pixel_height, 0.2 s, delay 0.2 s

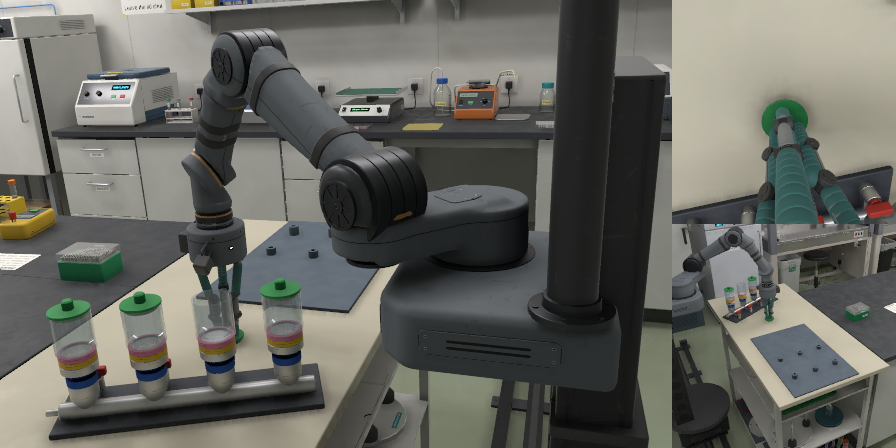R -231 537 1072, -1 100 1, 80 0 60, 16. Base. Camera 564, -2 31 95, 100 6 0

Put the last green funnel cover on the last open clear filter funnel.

R226326027500500500493 B500500500
